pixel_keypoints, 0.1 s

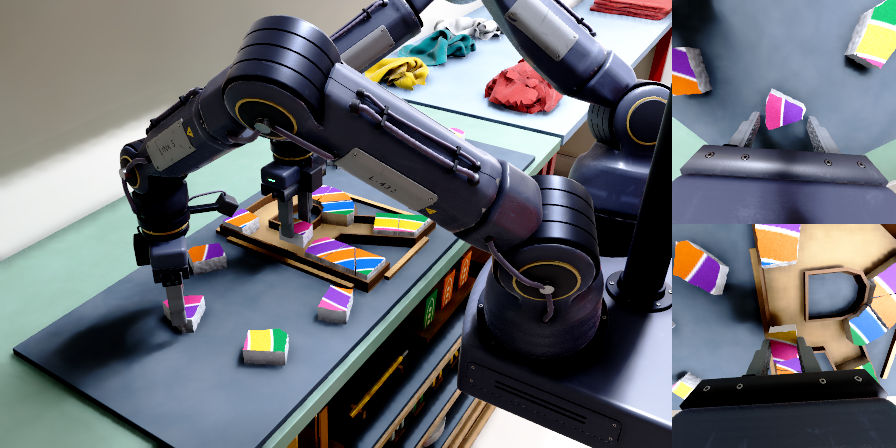R -66 -1 1148, 1 85 53, 56 -44 70, 36. L -231 111 1012, 1 85 52, 24 51 -83, 68. Base. Camera 675, -1 -85 -52

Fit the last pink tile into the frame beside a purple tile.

R457406503450513504469492501 L330512502 B500500500
